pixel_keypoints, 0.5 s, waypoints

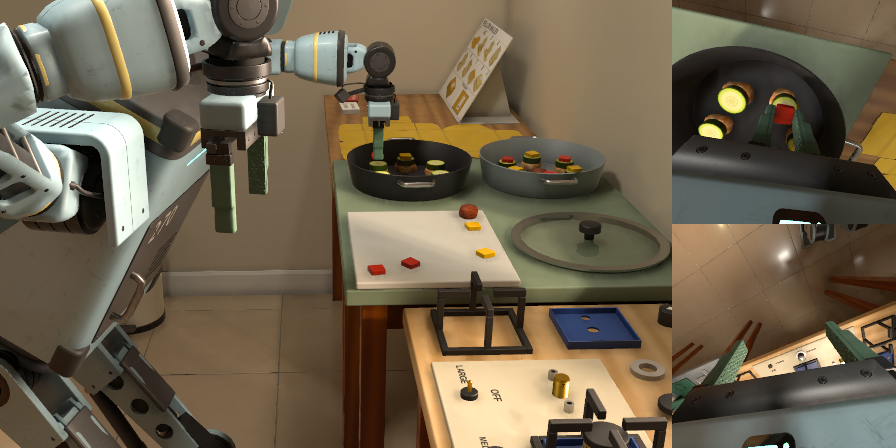R -100 -25 938, 0 93 36, 19 -36 91, 110. L 95 -162 1967, 0 93 36, 2 -36 93, 25. Base. Camera 629, 0 -93 -36

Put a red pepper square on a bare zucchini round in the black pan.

R402300500388496500423436500 L542322503540395505541406500 B500500500
